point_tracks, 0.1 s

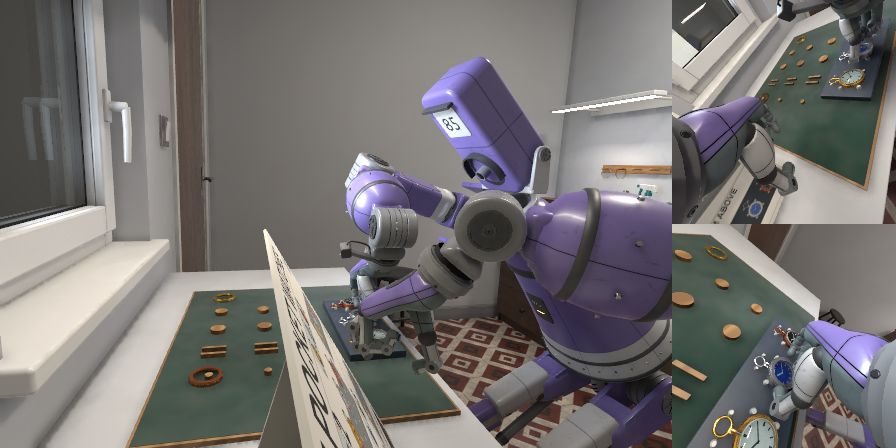R 52 182 782, -3 99 16, -23 -16 96, 34, tips 15 13 109, 15 81 111, 6 44 74, -10 40 66. L 71 182 497, -3 99 15, 89 9 -46, 34, tips 15 -13 110, 15 -80 111, 6 -43 74, -10 -41 66. Base. Camera 1114, 3 -99 -15
0: (363.0, 255.6, 0.763)
1: (365.0, 319.1, 0.755)
2: (357.0, 308.7, 0.808)
3: (0.015, 0.013, 0.109)
4: (0.015, 0.081, 0.111)
5: (0.006, 0.044, 0.074)
6: (-0.010, 0.040, 0.066)
10: (395.4, 274.0, 0.479)
11: (411.2, 370.7, 0.485)
12: (371.2, 359.8, 0.509)
13: (0.015, -0.013, 0.110)
14: (0.015, -0.080, 0.111)
15: (0.006, -0.043, 0.074)
16: (-0.010, -0.041, 0.066)
base: (0.000, 0.000, 0.000)

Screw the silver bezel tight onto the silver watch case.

0: (363.1, 255.5, 0.764)
1: (370.5, 318.0, 0.762)
2: (351.9, 309.7, 0.802)
3: (0.015, 0.013, 0.110)
5: (0.006, 0.044, 0.073)
6: (-0.010, 0.040, 0.065)
10: (395.3, 274.0, 0.480)
11: (411.1, 370.6, 0.485)
12: (371.1, 359.7, 0.510)
